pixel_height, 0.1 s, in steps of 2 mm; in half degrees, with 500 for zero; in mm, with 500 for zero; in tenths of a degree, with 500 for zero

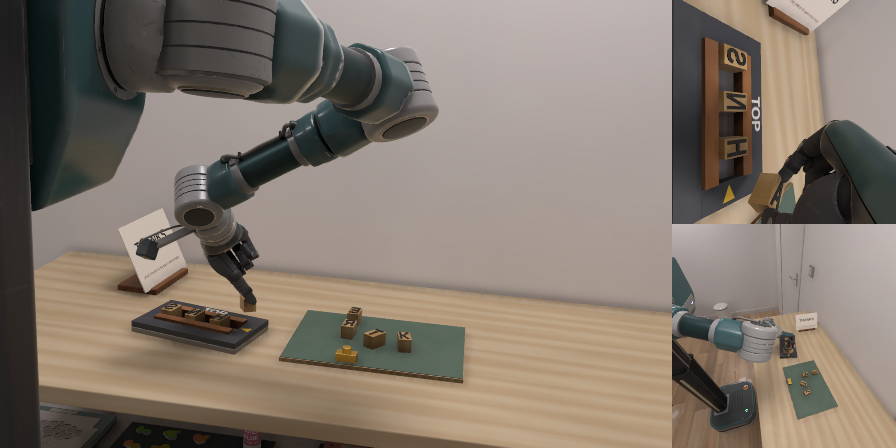R -123 437 1209, 53 84 10, -32 9 94, 15, tips 15 26 125, 15 68 125, 7 45 63, -10 42 56, -22 42 51. Base. Camera 1363, 1 25 97, 100 -5 0

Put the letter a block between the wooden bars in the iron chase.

R238291463499518500485t501512497i501487497r500500501l500500500 B500500500
